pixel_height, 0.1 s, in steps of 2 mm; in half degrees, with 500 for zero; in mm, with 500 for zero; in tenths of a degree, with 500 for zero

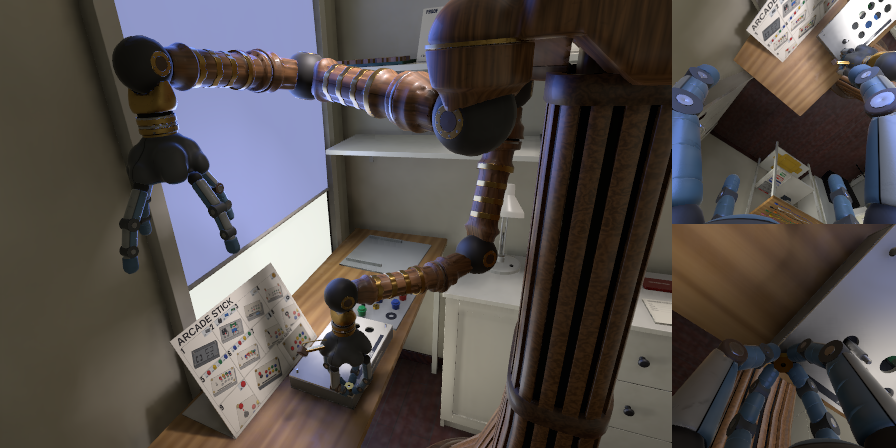R -24 803 790, 0 100 0, 51 0 86, 20, tips 0 -20 179, 19 0 178, 1 20 179, -22 -1 179. L -290 273 635, 0 100 0, 47 0 88, 195, tips 0 110 179, 110 0 179, 0 -110 179, -110 0 179. Base. Camera 1722, -3 39 92, 100 7 0

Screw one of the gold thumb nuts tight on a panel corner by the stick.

R347384459500483500503t500499500i502500500m500501500r499500500 L184234725500500500500 B500500500
